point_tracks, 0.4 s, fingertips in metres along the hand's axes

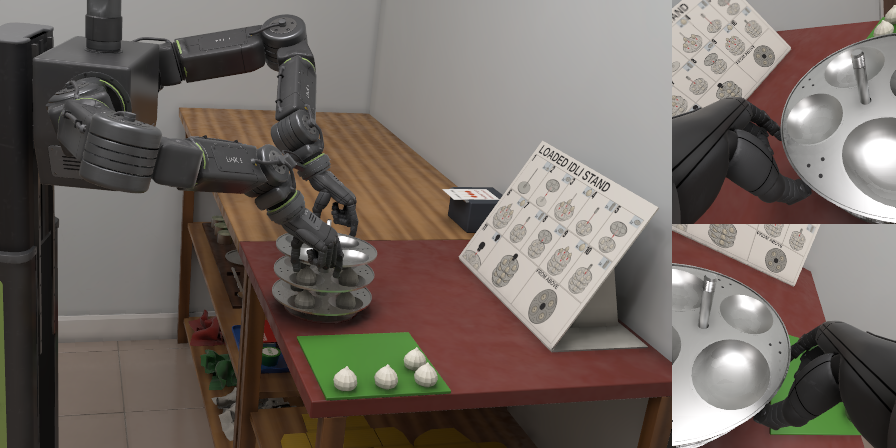R -33 76 1549, -6 87 49, 98 14 -12, 36, tips 14 7 105, 13 74 106, 5 37 62, -8 34 55, -17 33 50. L -4 19 1717, -12 98 17, -98 -14 12, 32, tips 13 -9 105, 12 -72 105, 5 -36 61, -8 -34 54, -17 -33 49. Base. Camera 703, 9 -94 -33
0: (319.1, 205.5, 1.490)
1: (299.0, 265.8, 1.552)
2: (331.6, 270.5, 1.546)
3 thumb: (0.014, 0.007, 0.105)
4 index: (0.013, 0.074, 0.106)
5 middle: (0.005, 0.037, 0.062)
6 ring: (-0.008, 0.034, 0.055)
7 little: (-0.017, 0.033, 0.050)
10: (340.6, 169.6, 1.696)
11: (318.9, 231.1, 1.720)
12: (346.4, 235.2, 1.713)
13 thumb: (0.013, -0.009, 0.105)
14 index: (0.012, -0.072, 0.105)
15 middle: (0.005, -0.036, 0.061)
16 ring: (-0.008, -0.034, 0.054)
17 little: (-0.017, -0.033, 0.049)
base: (0.000, 0.000, 0.000)

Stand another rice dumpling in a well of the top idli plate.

0: (330.4, 198.7, 1.465)
1: (307.8, 261.6, 1.523)
2: (342.5, 265.4, 1.520)
3 thumb: (0.013, 0.005, 0.105)
4 index: (0.013, 0.073, 0.106)
7 little: (-0.018, 0.033, 0.050)
10: (344.9, 155.8, 1.725)
11: (322.7, 216.4, 1.749)
12: (351.5, 220.6, 1.743)
13 thumb: (0.013, -0.006, 0.105)
15 middle: (0.005, -0.036, 0.062)
16 ring: (-0.008, -0.034, 0.055)
17 little: (-0.018, -0.033, 0.050)
